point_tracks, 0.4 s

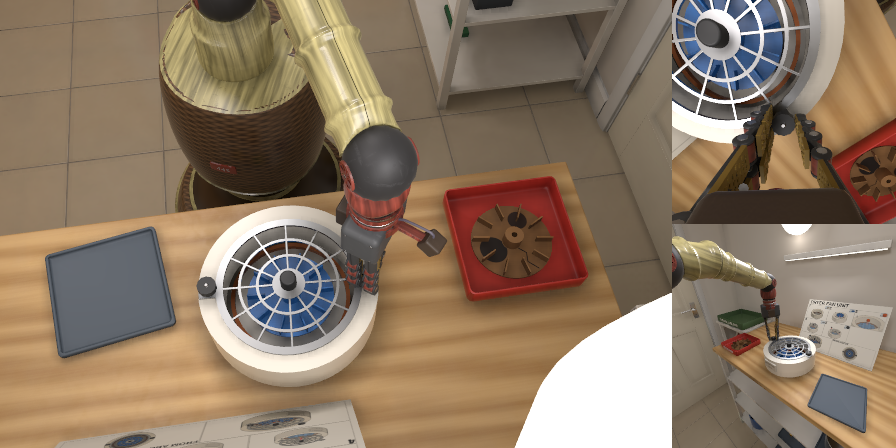R 48 66 996, 0 48 88, 47 -78 42, 26. Camera 1025, 0 -47 -88
0: (372.1, 230.0, 0.891)
1: (361.2, 282.1, 0.986)
2: (375.6, 256.1, 1.006)

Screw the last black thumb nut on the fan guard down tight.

0: (372.0, 229.6, 0.890)
1: (358.9, 285.9, 0.983)
2: (377.5, 251.9, 1.008)
